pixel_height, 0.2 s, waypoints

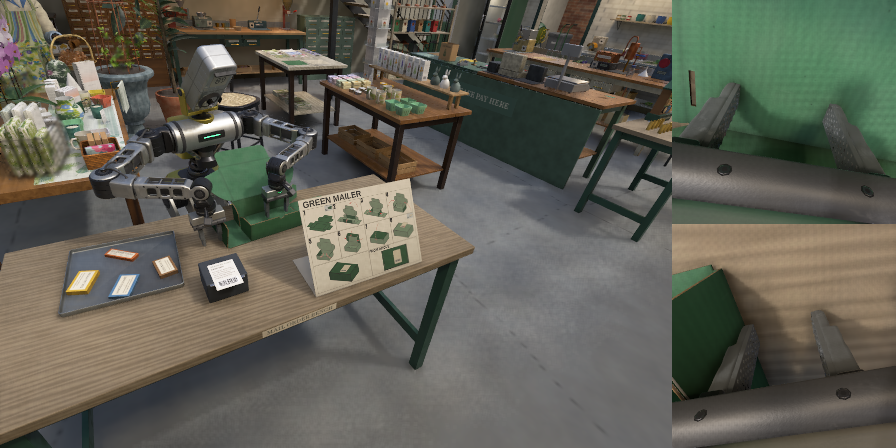R -392 790 1012, 3 100 2, -82 3 -57, 47. L -190 791 1227, -4 100 5, -81 0 -59, 75. Base. Camera 806, 4 56 83, 100 -7 0

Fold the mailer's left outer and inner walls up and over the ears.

R212238020508500485501 L276213001501500501501 B500500500
